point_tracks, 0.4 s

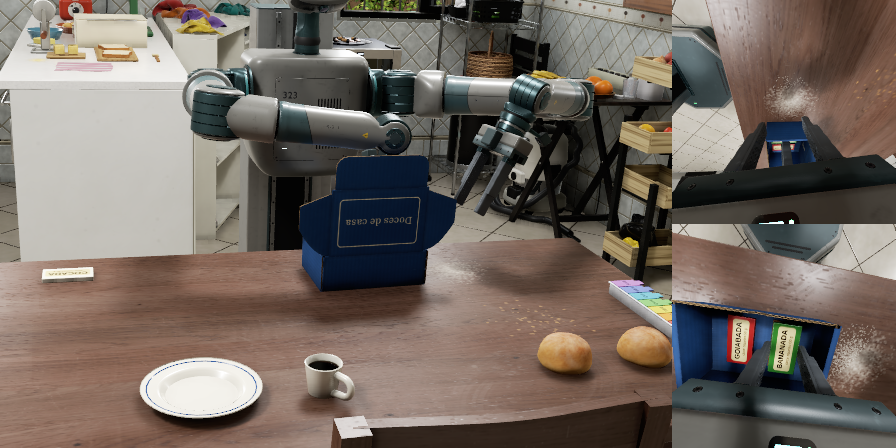R 95 68 1816, -5 95 32, 95 -5 29, 49. L 284 -43 1859, -47 88 7, 46 31 -84, 66. Base. Camera 672, 5 -95 -32
0: (385.1, 200.3, 1.778)
1: (365.1, 256.9, 1.806)
2: (396.8, 255.0, 1.826)
10: (496.9, 152.2, 1.851)
11: (481.6, 208.6, 1.823)
12: (457.8, 196.9, 1.895)
base: (0.000, 0.000, 0.000)

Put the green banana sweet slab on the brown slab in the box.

0: (384.8, 203.1, 1.780)
1: (365.6, 259.6, 1.808)
2: (395.9, 257.6, 1.828)
10: (496.8, 152.1, 1.851)
11: (481.6, 208.6, 1.823)
12: (457.8, 196.9, 1.895)
